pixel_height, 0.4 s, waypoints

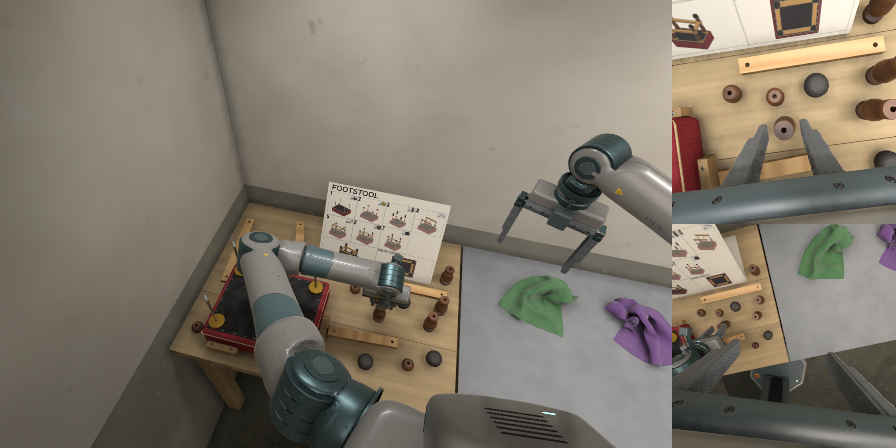R 450 660 488, 0 100 0, 82 0 -57, 128. L 175 1075 579, 6 97 25, 97 0 -24, 48. Base. Camera 1176, 2 76 64, 100 -3 0

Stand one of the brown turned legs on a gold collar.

R533250516 L380306076 B500500500
